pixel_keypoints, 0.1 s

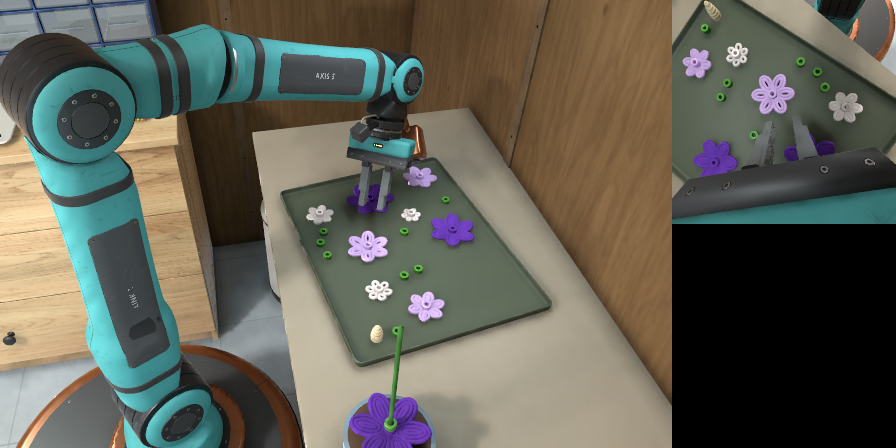R 67 -43 1107, -14 94 31, -93 -24 29, 25. Camera 785, -1 -74 -67

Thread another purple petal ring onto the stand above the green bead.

R544349544544445544522438543
